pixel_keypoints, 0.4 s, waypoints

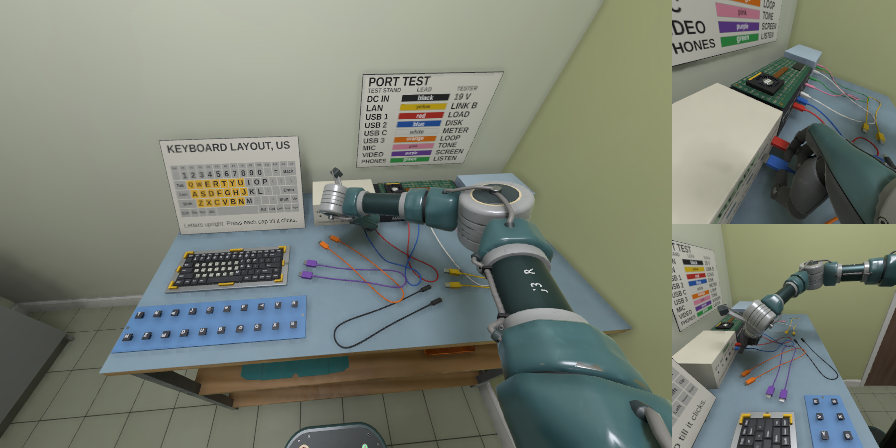R 86 -6 751, -7 38 92, 99 -10 11, 4, tips 19 33 106, 18 59 108, 6 45 63, -10 43 55, -22 42 51. Base. Head -4 45. Camera 572, 0 -70 -71

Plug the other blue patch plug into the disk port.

R532471505522495505526495504t500514493i503484491m500500500r500500500l501499501 B500500500
